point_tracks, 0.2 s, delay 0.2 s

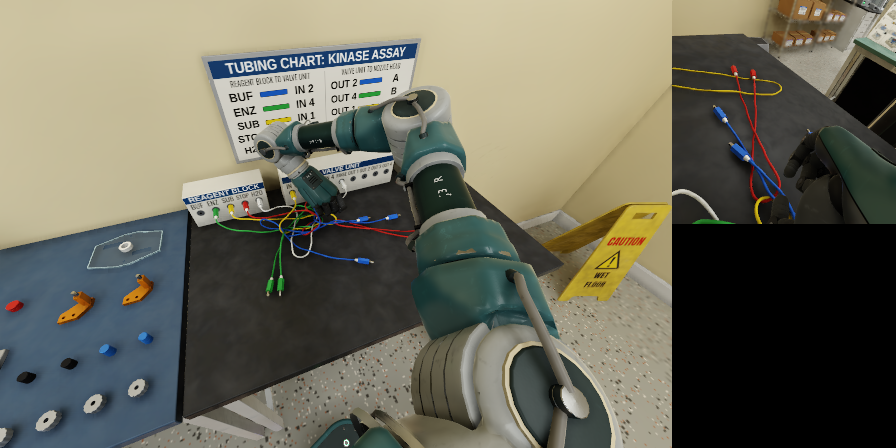R -10 -46 675, 22 50 84, 72 50 -49, 10, tips 17 29 107, 18 65 108, 6 43 74, -10 41 66, -21 39 60. Base. Head -41 46. Camera 528, 0 -69 -72
0: (319.1, 177.3, 0.575)
1: (327.4, 203.7, 0.682)
2: (335.1, 208.7, 0.668)
3: (0.017, 0.029, 0.107)
4: (0.018, 0.065, 0.108)
5: (0.006, 0.043, 0.074)
6: (-0.010, 0.041, 0.066)
7: (-0.021, 0.039, 0.060)
base: (0.000, 0.000, 0.000)
head: (-0.707, 0.804)

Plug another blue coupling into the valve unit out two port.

0: (330.0, 186.0, 0.590)
1: (341.8, 211.8, 0.692)
2: (344.7, 219.4, 0.673)
3: (0.017, 0.030, 0.107)
4: (0.017, 0.065, 0.108)
5: (0.006, 0.043, 0.073)
base: (0.000, 0.000, -0.001)
